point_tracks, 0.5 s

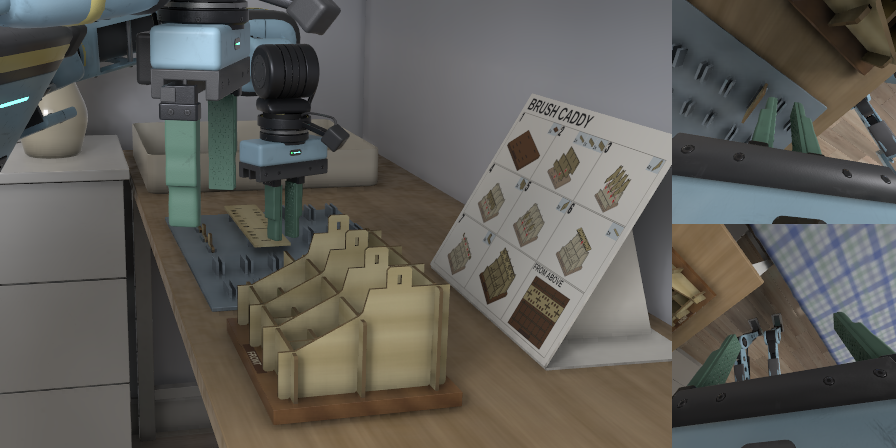R -96 -25 749, -2 97 25, -10 24 -96, 110. L -70 7 1354, -2 97 24, -77 14 -63, 18. Base. Camera 1200, 2 -97 -24
0: (202.3, 22.3, 0.719)
1: (222.6, 171.5, 0.812)
2: (182.1, 209.5, 0.686)
10: (283.2, 138.6, 1.326)
11: (270.9, 230.3, 1.343)
12: (293.7, 226.3, 1.366)
base: (0.000, 0.000, 0.000)

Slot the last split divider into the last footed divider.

0: (202.4, 22.4, 0.719)
1: (222.6, 171.7, 0.812)
2: (182.2, 209.5, 0.686)
10: (288.9, 147.7, 1.394)
11: (274.4, 233.5, 1.418)
12: (300.4, 231.9, 1.430)
